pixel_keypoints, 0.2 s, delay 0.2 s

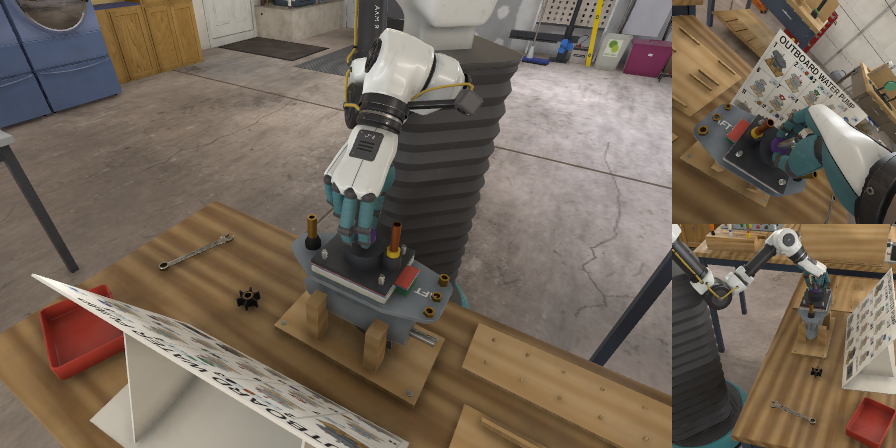R 42 9 521, -1 80 61, -46 53 -71, 22, tips 15 30 124, 23 66 125, 5 66 124, -10 40 62, -21 40 55. Base. Camera 562, 1 -79 -61

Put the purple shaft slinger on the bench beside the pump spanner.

R535388493533497485525513504t501514496i500493499m501495498r500500497l500500497 B500500500
